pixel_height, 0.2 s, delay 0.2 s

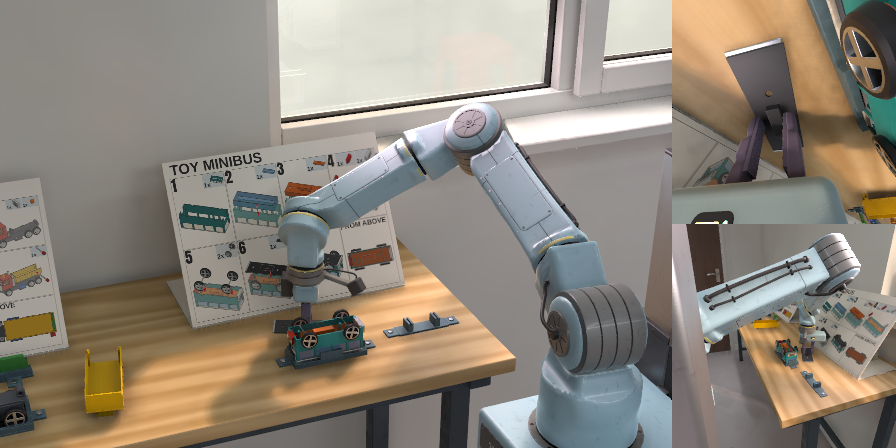R -58 1000 1703, -1 100 0, -3 0 -100, 23. Camera 1016, 0 43 90, 100 0 0

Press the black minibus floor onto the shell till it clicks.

R305321016500500500477
